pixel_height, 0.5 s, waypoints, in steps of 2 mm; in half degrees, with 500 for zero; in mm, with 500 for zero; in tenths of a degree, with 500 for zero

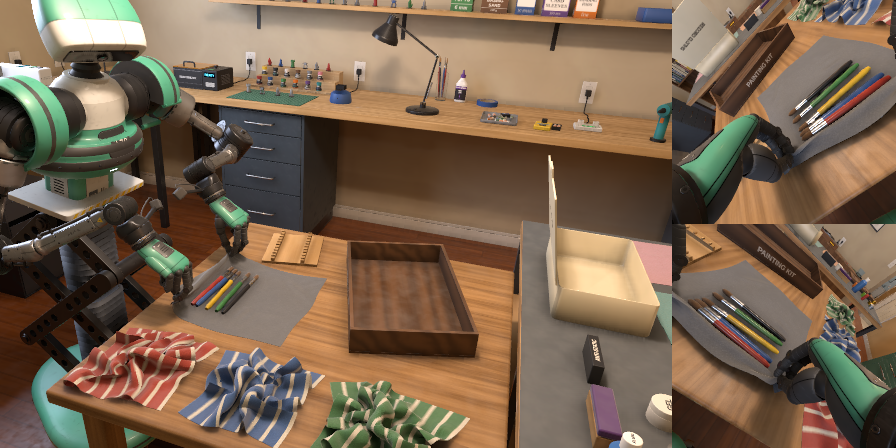R -331 643 989, -2 100 2, 97 2 -25, 0, tips 16 48 121, 24 56 125, 5 51 122, -10 43 56, -22 42 51. L -248 642 1206, -3 100 0, -91 -2 42, 0, tips 17 -43 123, 24 -55 125, 5 -51 123, -10 -43 56, -22 -42 51. Base. Camera 1425, 2 42 91, 100 -4 0

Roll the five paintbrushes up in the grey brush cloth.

R178292394501500504500t501510495i497491497m500497498r500500500l501500500 L232247395502500504500t501485493i498510496m500506497r500500500l500500500 B500500500
